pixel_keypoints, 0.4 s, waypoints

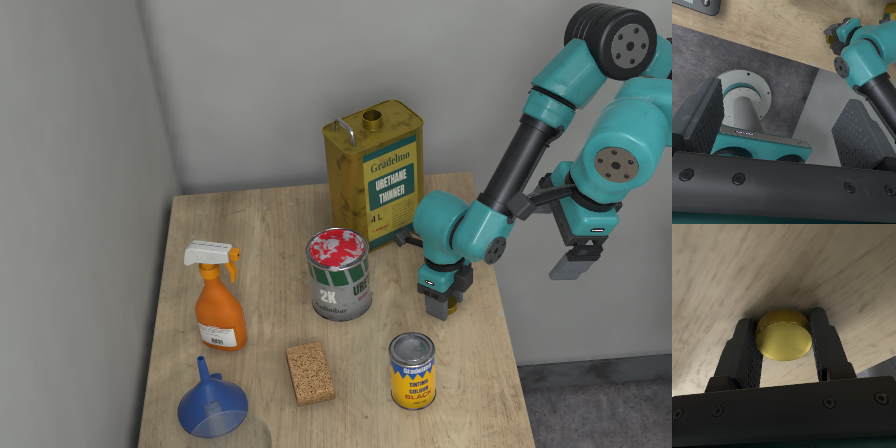R 191 137 1745, 7 76 64, 58 -56 59, 42. L 283 18 1290, -27 58 77, -19 -81 55, 94. Camera 1259, -8 -76 -65

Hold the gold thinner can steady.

R607528494599618496614591493 L750431511696464509717565511
